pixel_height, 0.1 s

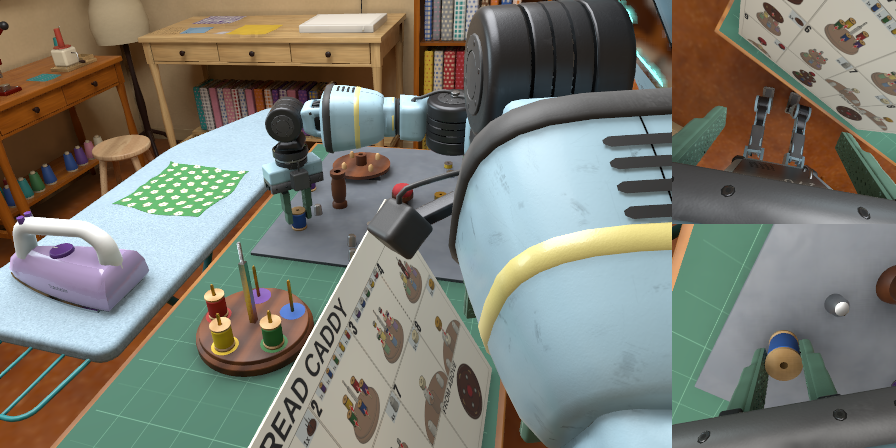R -118 552 964, 0 100 0, 89 0 45, 31. L 103 293 285, 0 100 0, -10 0 100, 110. Base. Camera 592, -4 52 86, 100 7 0

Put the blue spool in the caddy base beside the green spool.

R297212043500500500495 B500500500
